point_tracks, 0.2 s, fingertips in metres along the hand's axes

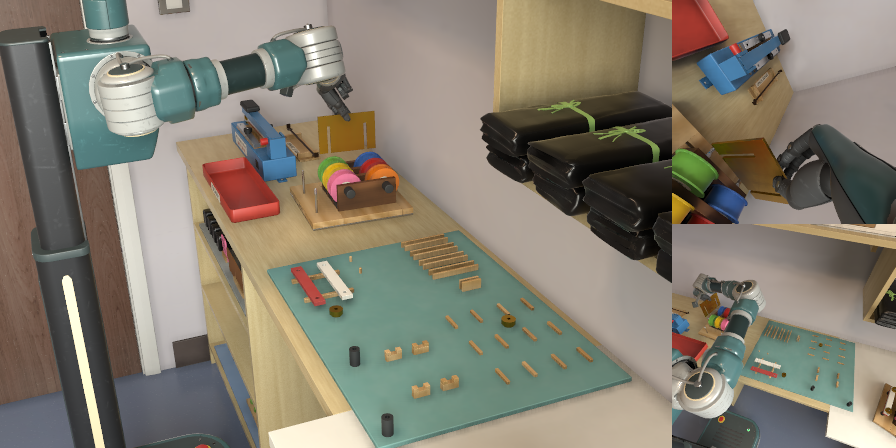R 21 -260 2044, 51 71 48, -30 -38 88, 0, tips 15 39 123, 22 53 125, 5 52 125, -10 43 56, -22 42 51. Base. Camera 833, -4 -90 -43
0: (317.5, 74.9, 1.986)
1: (345.0, 115.7, 2.035)
2: (342.5, 113.4, 2.052)
3 thumb: (0.015, 0.039, 0.123)
4 index: (0.022, 0.053, 0.125)
5 middle: (0.005, 0.052, 0.125)
6 ring: (-0.010, 0.043, 0.056)
7 little: (-0.022, 0.042, 0.051)
base: (0.000, 0.000, 0.000)

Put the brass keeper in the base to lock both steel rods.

0: (316.2, 82.8, 2.004)
1: (343.7, 122.9, 2.054)
2: (341.2, 120.5, 2.071)
3 thumb: (0.017, 0.059, 0.115)
4 index: (0.021, 0.042, 0.121)
5 middle: (0.005, 0.044, 0.120)
7 little: (-0.021, 0.042, 0.051)
